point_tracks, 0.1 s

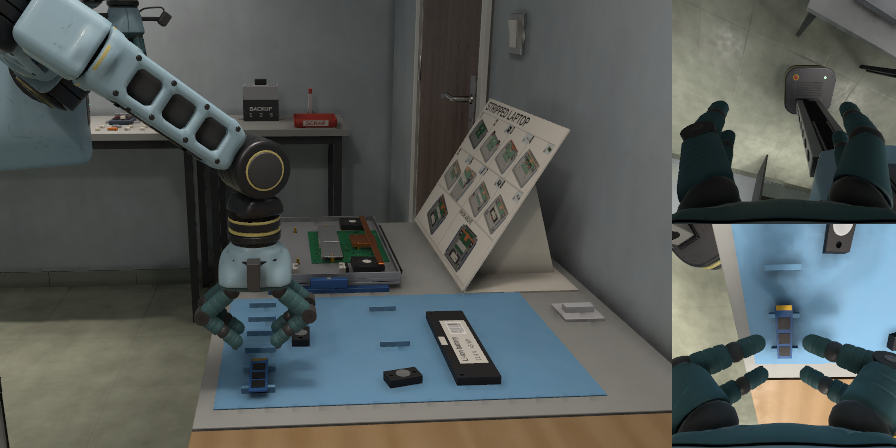R -94 146 853, -1 96 28, 100 -1 7, 31, tips 19 -24 109, 19 24 109, -19 24 109, -19 -24 109. L -409 -287 1403, -1 96 28, 44 25 -86, 112, tips 19 66 131, 19 -66 131, -19 -66 131, -19 66 131. Base. Camera 427, 0 -96 -28
0: (254.1, 250.2, 0.819)
1: (235.0, 346.0, 0.851)
2: (278.2, 344.9, 0.854)
3: (0.019, -0.024, 0.109)
4: (0.019, 0.024, 0.109)
5: (-0.019, 0.024, 0.109)
6: (-0.019, -0.024, 0.109)
10: (122.6, 13.5, 1.370)
11: (134.1, 79.8, 1.347)
12: (121.0, 74.5, 1.460)
13: (0.019, 0.066, 0.131)
14: (0.019, -0.066, 0.131)
15: (-0.019, -0.066, 0.131)
16: (-0.019, 0.066, 0.131)
base: (0.000, 0.000, 0.000)

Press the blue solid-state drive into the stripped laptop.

0: (254.1, 250.0, 0.820)
1: (234.9, 345.8, 0.852)
2: (278.3, 344.8, 0.855)
10: (122.6, 13.6, 1.370)
11: (134.1, 79.8, 1.347)
12: (121.1, 74.6, 1.460)
